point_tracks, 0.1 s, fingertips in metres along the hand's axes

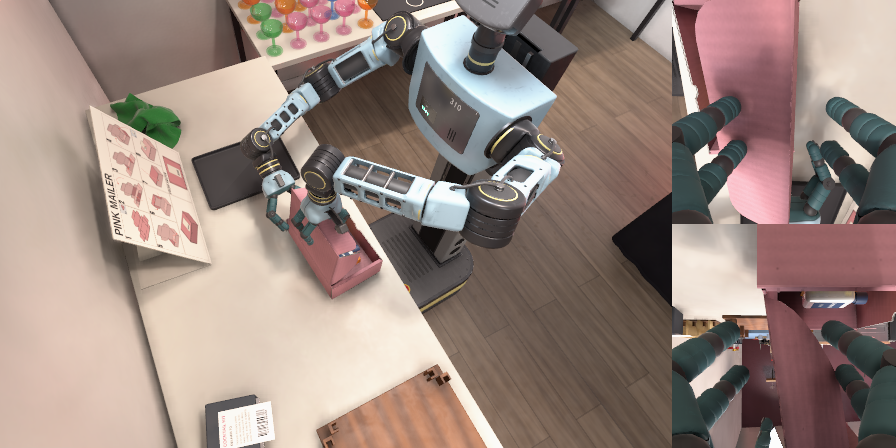R -105 -11 1097, 46 89 9, 84 -46 28, 56, tips 19 -38 130, 19 34 131, -19 48 131, -19 -35 130. L -37 8 968, -6 51 86, -85 43 -32, 58, tips 19 37 131, 19 -38 131, -19 -37 131, -19 37 131. Base. Camera 1886, 2 -49 -87
0: (273.7, 177.8, 1.087)
1: (282.4, 225.3, 1.087)
2: (307.4, 212.1, 1.108)
3 thumb: (0.019, -0.038, 0.130)
4 index: (0.019, 0.034, 0.131)
5 middle: (-0.019, 0.048, 0.131)
6 ring: (-0.019, -0.035, 0.130)
10: (320.9, 197.3, 0.865)
11: (304.4, 233.9, 0.955)
12: (333.5, 219.4, 0.980)
13 thumb: (0.019, 0.037, 0.131)
14 index: (0.019, -0.038, 0.131)
15 middle: (-0.019, -0.037, 0.131)
16 ring: (-0.019, 0.037, 0.131)
base: (0.000, 0.000, 0.000)

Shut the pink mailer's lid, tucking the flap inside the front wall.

0: (268.3, 169.7, 1.102)
1: (276.5, 216.8, 1.101)
2: (302.1, 203.5, 1.123)
3 thumb: (0.019, -0.037, 0.131)
4 index: (0.019, 0.037, 0.131)
5 middle: (-0.019, 0.057, 0.130)
6 ring: (-0.019, -0.038, 0.131)
10: (320.4, 198.2, 0.866)
11: (304.2, 234.5, 0.956)
12: (332.7, 220.4, 0.981)
13 thumb: (0.019, 0.038, 0.131)
14 index: (0.019, -0.036, 0.131)
15 middle: (-0.019, -0.036, 0.131)
